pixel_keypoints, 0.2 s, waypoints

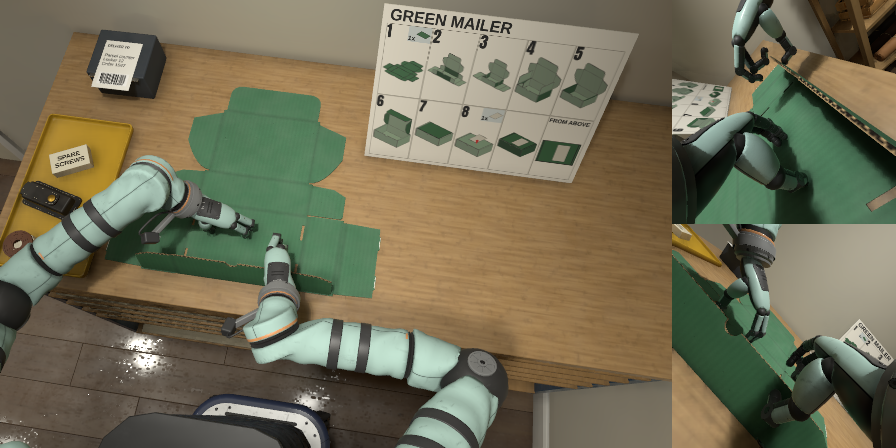R -102 71 927, -1 5 100, 2 -100 5, 25, tips 14 14 90, 13 66 91, 5 36 63. L -208 14 991, -1 34 94, -100 -7 1, 51, tips 13 -10 105, 17 -74 105, 3 -73 105. Base. Camera 950, 0 -35 -94

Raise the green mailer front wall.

R440532519446560513447527518t498502499i500500500m500500500 L379479514371511512411516513t500505500i500500501m500498501 B500500500
